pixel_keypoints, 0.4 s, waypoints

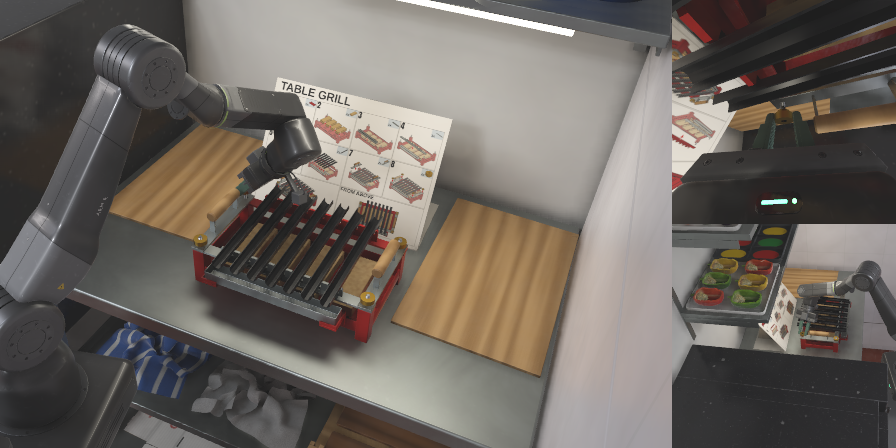R -195 -81 1454, -55 32 77, -62 46 -63, 25. Base. Camera 982, 6 -78 -62

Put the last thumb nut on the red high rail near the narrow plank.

R436414502414442497407448507 B500500500
